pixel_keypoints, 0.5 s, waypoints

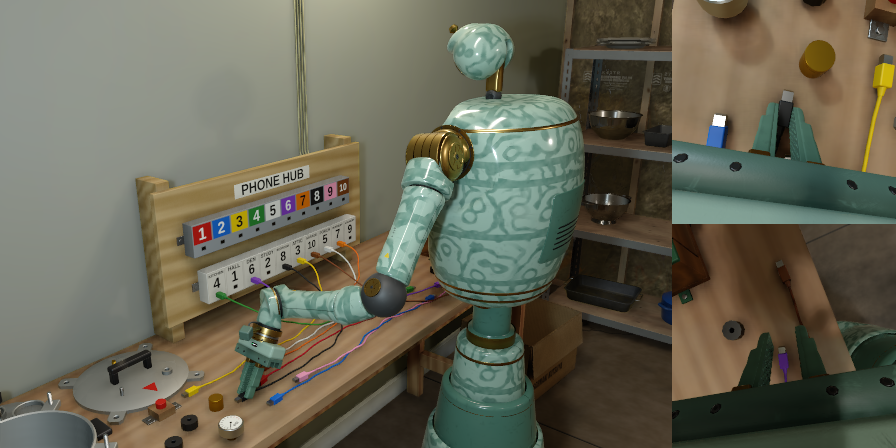R 365 81 1943, 38 74 55, 64 22 -73, 26. L -203 378 1406, -32 94 -8, -74 -20 64, 14. Base. Camera 818, -2 -95 -32

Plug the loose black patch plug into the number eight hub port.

R604494500 L435626500413697501418702506 B500500500
